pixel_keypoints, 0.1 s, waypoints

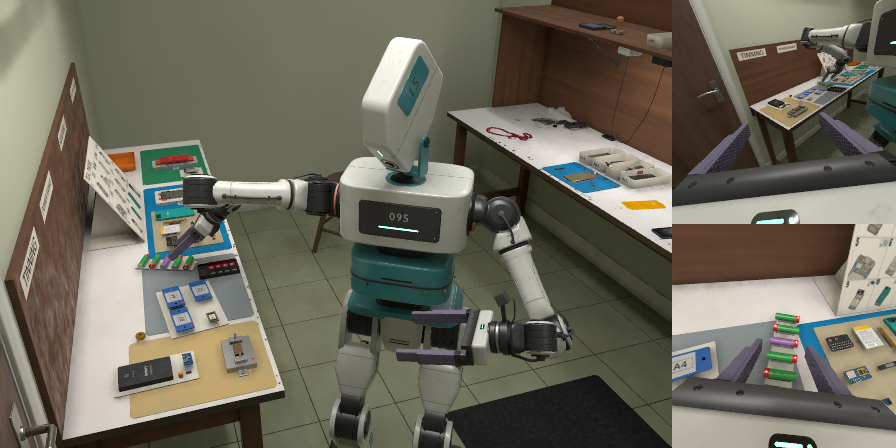R -506 79 1925, -72 60 36, 6 -47 88, 80. L 156 233 1267, -92 5 39, 34 -42 84, 128. Base. Camera 1035, -1 -88 -47

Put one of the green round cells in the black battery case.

R365504501337549502346526502 L631666500 B500500500
